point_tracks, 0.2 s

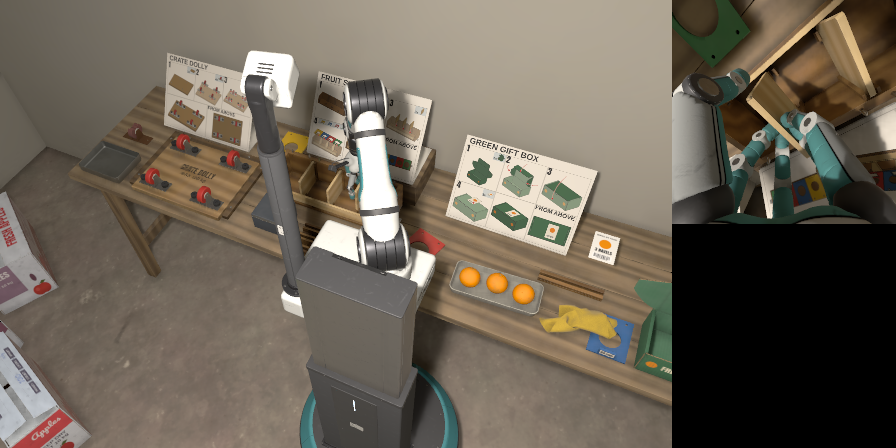R 88 -146 2023, 10 61 78, 47 -72 50, 49, tips 0 -70 147, 8 -4 147, 10 10 149, -10 10 149, -11 -4 148. Base. Camera 1653, -7 -62 -78
0: (358.3, 155.7, 1.929)
1: (356.1, 187.3, 2.005)
2: (365.3, 173.4, 2.040)
3: (0.000, -0.070, 0.147)
4: (0.008, -0.004, 0.147)
5: (0.010, 0.010, 0.149)
6: (-0.010, 0.010, 0.149)
7: (-0.011, -0.004, 0.148)
base: (0.000, 0.000, 0.000)

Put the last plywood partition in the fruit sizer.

0: (358.6, 160.3, 1.945)
1: (357.4, 189.9, 2.026)
2: (364.5, 179.0, 2.053)
4: (-0.006, 0.000, 0.139)
5: (0.004, 0.006, 0.146)
6: (-0.002, 0.004, 0.145)
7: (0.000, 0.000, 0.142)
